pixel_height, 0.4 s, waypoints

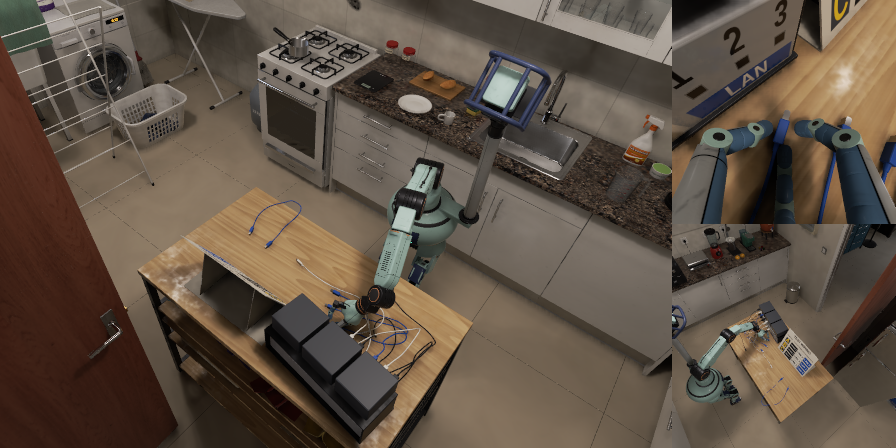R 86 1551 973, -61 79 6, 37 21 91, 27, tips 0 -23 146, 19 11 146, -17 10 145. Base. Camera 1574, 4 72 69, 100 -6 0

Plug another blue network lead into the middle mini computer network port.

R332322017500500501508t500500500i500500500m489504504
